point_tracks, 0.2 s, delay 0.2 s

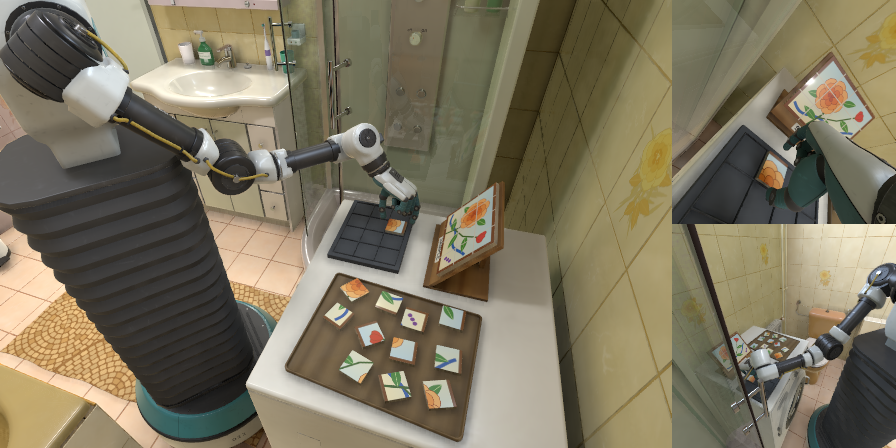R 161 -19 961, -1 85 53, 94 19 -28, 41, tips 14 9 124, 15 85 126, 6 44 68, -10 41 60, -22 40 53. Base. Camera 674, -4 -75 -66
0: (402.0, 173.1, 0.897)
1: (385.8, 213.6, 0.970)
2: (409.0, 217.8, 0.952)
3: (0.014, 0.009, 0.124)
4: (0.015, 0.085, 0.126)
5: (0.006, 0.044, 0.068)
6: (-0.010, 0.041, 0.060)
7: (-0.022, 0.040, 0.053)
base: (0.000, 0.000, 0.000)

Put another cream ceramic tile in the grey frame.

0: (387.7, 186.9, 0.837)
1: (382.4, 224.0, 0.928)
2: (403.0, 230.8, 0.894)
3: (0.015, 0.010, 0.124)
4: (0.015, 0.084, 0.126)
5: (0.006, 0.044, 0.074)
6: (-0.010, 0.041, 0.063)
7: (-0.021, 0.040, 0.059)
